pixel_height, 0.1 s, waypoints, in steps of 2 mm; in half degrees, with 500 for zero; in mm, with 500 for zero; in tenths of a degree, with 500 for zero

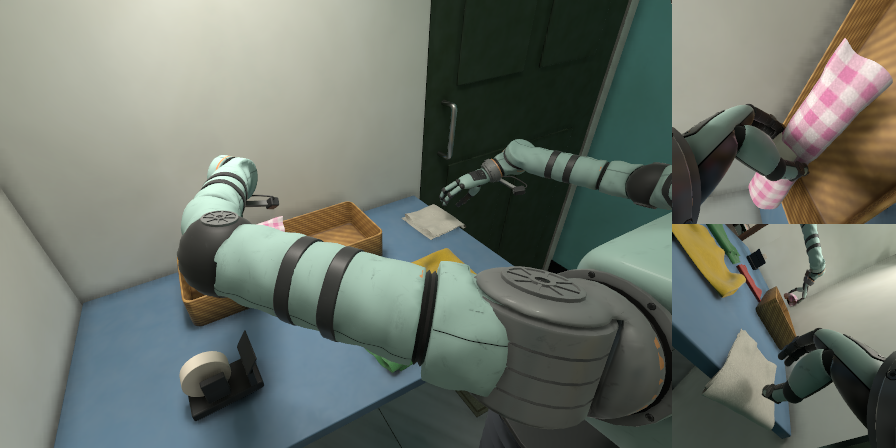R 284 528 854, -47 87 15, -85 -41 -32, 40, tips 12 13 105, 18 66 105, 3 66 105. L -274 453 642, -21 96 -17, 40 -7 -91, 39, tips 15 -9 105, 17 -60 106, 3 -61 106. Base. Camera 1370, -5 56 83, 100 8 0

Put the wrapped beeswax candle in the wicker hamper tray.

R451201421500500500499t500500500m500499500 L232244449500502500485t500474495i500516496m500510497 B501500500
